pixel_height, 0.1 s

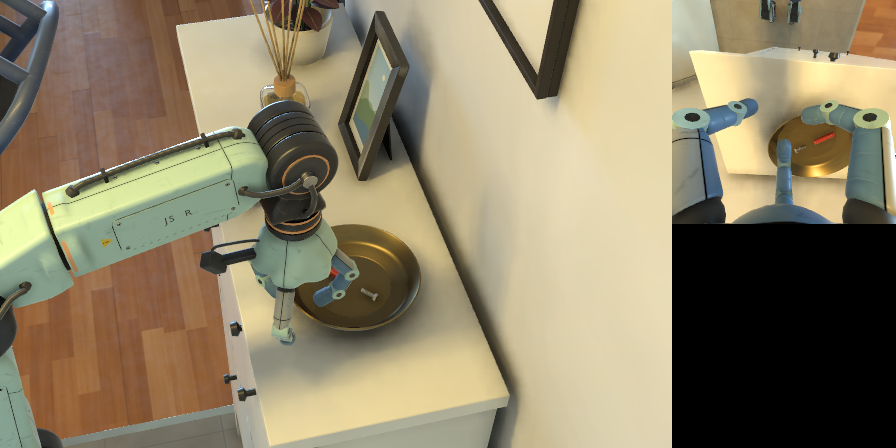R -37 899 684, 0 100 0, 20 0 98, 50, tips 0 -40 142, 25 15 133, -25 15 133. Camera 964, 1 74 67, 100 -1 0

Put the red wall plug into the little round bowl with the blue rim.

R306295063501510500479t500513491i490494500m510494500
